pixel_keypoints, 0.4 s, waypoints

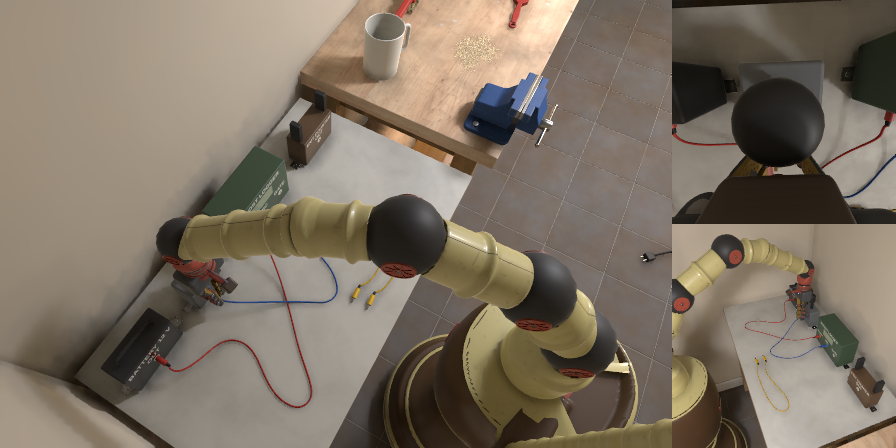R -273 158 1076, 0 47 88, 50 -77 40, 10. Base. Camera 1087, 1 -46 -89

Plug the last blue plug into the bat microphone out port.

R367573498374615495387589502 B500500500
